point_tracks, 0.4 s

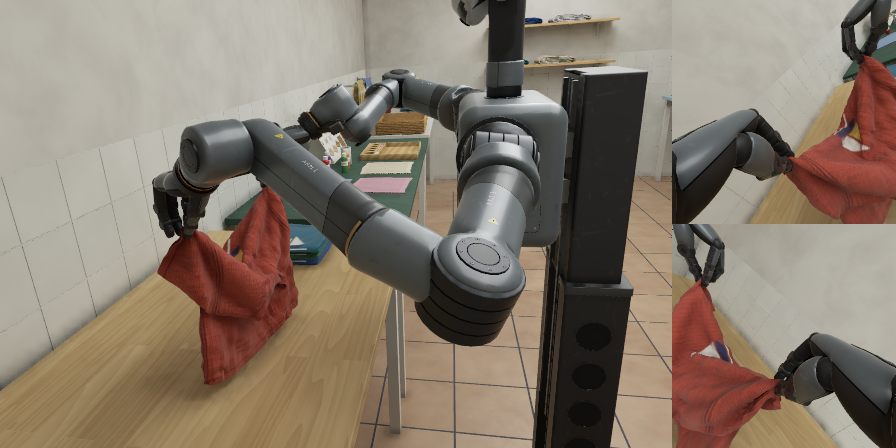R -147 -94 1070, -27 93 25, -95 -21 -24, 0, tips 16 41 124, 24 55 125, 6 53 125, -13 47 121. L -243 4 806, -17 81 56, 64 52 -56, 0, tips 15 -41 124, 24 -52 125, 6 -52 125, -13 -48 121. Base. Camera 586, -7 -94 -33
0: (280.7, 125.7, 1.040)
1: (271.7, 180.9, 1.072)
2: (262.6, 178.8, 1.068)
3: (0.016, 0.041, 0.124)
4: (0.024, 0.055, 0.125)
5: (0.006, 0.053, 0.125)
6: (-0.013, 0.047, 0.121)
10: (186.5, 160.9, 0.738)
11: (189.2, 228.8, 0.800)
12: (183.4, 222.4, 0.811)
13: (0.015, -0.041, 0.124)
14: (0.024, -0.052, 0.125)
15: (0.006, -0.052, 0.125)
16: (-0.013, -0.048, 0.121)
base: (0.000, 0.000, 0.000)

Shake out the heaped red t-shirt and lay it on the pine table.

0: (288.1, 110.3, 1.067)
1: (275.9, 164.0, 1.098)
2: (267.2, 161.4, 1.092)
3: (0.022, 0.077, 0.104)
4: (0.022, 0.034, 0.115)
5: (0.006, 0.040, 0.118)
6: (-0.012, 0.048, 0.120)
10: (203.7, 142.0, 0.742)
11: (201.4, 209.7, 0.806)
12: (194.6, 203.3, 0.815)
13: (0.022, -0.079, 0.104)
14: (0.022, -0.028, 0.114)
15: (0.006, -0.041, 0.118)
16: (-0.012, -0.048, 0.121)
